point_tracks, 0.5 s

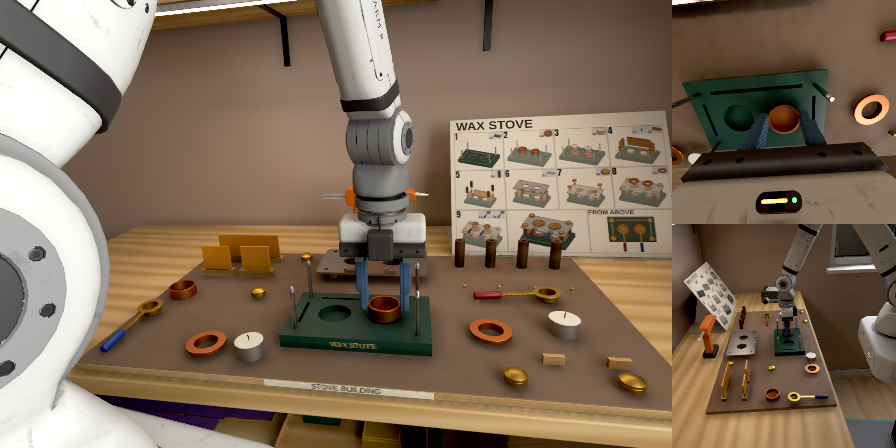R 68 106 564, 6 95 30, 98 0 -19, 45. Base. Camera 329, -6 -95 -30
0: (381.0, 217.1, 0.528)
1: (360.3, 297.9, 0.570)
2: (406.6, 299.5, 0.558)
base: (0.000, 0.000, 0.000)

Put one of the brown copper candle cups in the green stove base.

0: (381.1, 225.4, 0.531)
1: (364.0, 305.3, 0.572)
2: (403.0, 306.8, 0.561)
